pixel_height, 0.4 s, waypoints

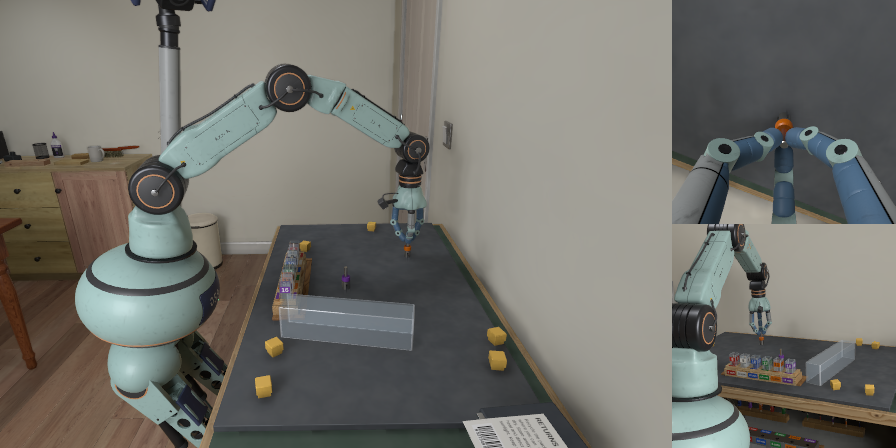R 194 456 1084, 1 100 0, 0 0 100, 5, tips 0 -10 147, 9 5 148, -10 5 148. Base. Camera 529, -1 36 93, 100 2 0

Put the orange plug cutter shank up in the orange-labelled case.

R397220129500500500495t500509493i487493490m514492490
